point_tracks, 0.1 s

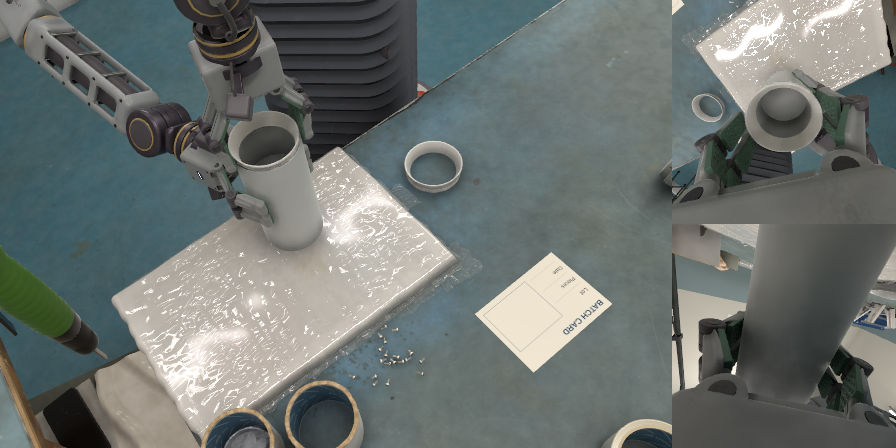R -71 -54 797, 84 39 -38, 52 -75 40, 89. L -90 -107 721, 12 53 84, -90 42 -13, 88. Camera 742, -12 -53 -84
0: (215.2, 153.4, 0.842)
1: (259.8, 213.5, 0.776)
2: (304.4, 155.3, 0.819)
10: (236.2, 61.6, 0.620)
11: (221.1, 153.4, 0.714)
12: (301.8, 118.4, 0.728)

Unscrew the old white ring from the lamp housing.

0: (215.1, 153.2, 0.842)
1: (261.7, 210.5, 0.777)
2: (302.4, 157.5, 0.816)
10: (237.4, 61.8, 0.621)
11: (233.1, 161.0, 0.706)
12: (291.3, 111.7, 0.737)
